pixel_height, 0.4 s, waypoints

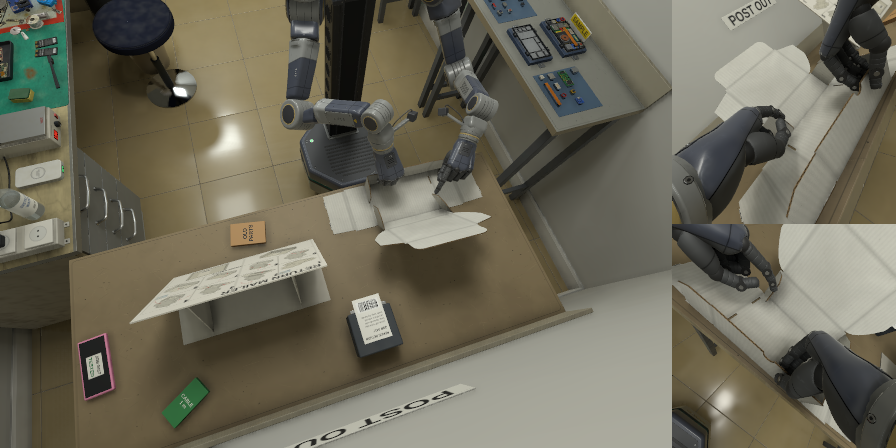R 200 933 518, 2 98 21, 46 18 -87, 0, tips 16 40 123, 20 53 124, 4 50 125, -13 46 121, -27 50 110. L 369 932 501, -18 93 -32, 29 36 89, 0, tips 33 -78 94, 29 -110 121, 5 -41 64, -10 -37 58, -22 -38 54. Base. Camera 983, 3 94 35, 100 -3 0

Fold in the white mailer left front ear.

R388175041501500501500t499533482i499482490m501490495r501497498l500500500 L450148093516506496500t500500500i500500500m500500500r500500500l500500500 B500500500
